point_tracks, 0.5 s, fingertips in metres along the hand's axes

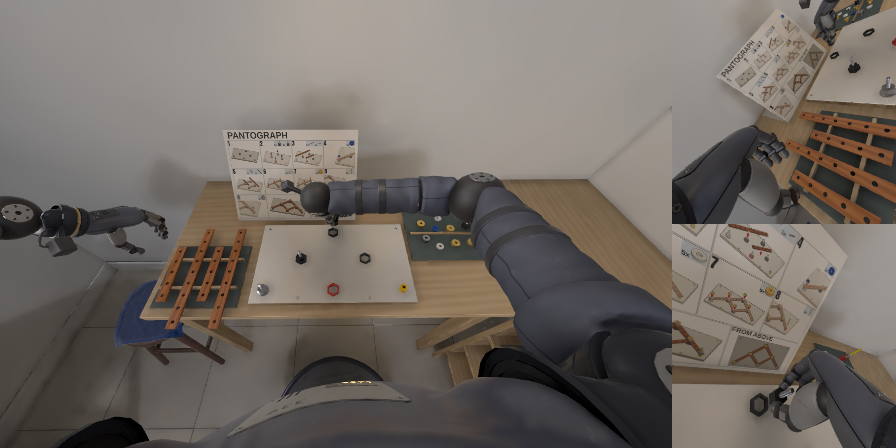R -3 -16 702, 0 61 80, 49 -69 53, 8, tips 15 31 124, 15 61 125, 7 45 63, -10 42 56, -22 42 51. L -476 46 576, 0 61 79, -56 66 -50, 42, tips 15 -18 124, 21 -75 125, 4 -75 125, -12 -76 122, -28 -78 109. Base. Head -9 53. Camera 640, 0 -61 -80
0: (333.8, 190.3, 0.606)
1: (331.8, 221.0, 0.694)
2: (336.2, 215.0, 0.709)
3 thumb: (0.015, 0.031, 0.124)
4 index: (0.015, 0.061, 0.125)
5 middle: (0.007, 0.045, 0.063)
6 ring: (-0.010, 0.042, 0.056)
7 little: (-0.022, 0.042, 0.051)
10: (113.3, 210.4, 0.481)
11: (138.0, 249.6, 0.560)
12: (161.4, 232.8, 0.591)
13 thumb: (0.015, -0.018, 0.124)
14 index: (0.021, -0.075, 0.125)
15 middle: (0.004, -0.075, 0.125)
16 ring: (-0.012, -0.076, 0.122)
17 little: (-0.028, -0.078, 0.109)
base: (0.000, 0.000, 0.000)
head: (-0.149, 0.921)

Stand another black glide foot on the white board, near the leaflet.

0: (333.2, 193.5, 0.616)
1: (331.9, 222.5, 0.706)
2: (335.0, 218.2, 0.716)
3 thumb: (0.017, 0.051, 0.117)
4 index: (0.019, 0.041, 0.118)
6 ring: (-0.010, 0.042, 0.057)
7 little: (-0.021, 0.041, 0.052)
10: (113.2, 210.5, 0.481)
11: (137.9, 249.6, 0.560)
12: (161.3, 232.8, 0.591)
14 index: (0.021, -0.076, 0.126)
base: (0.000, 0.000, 0.001)
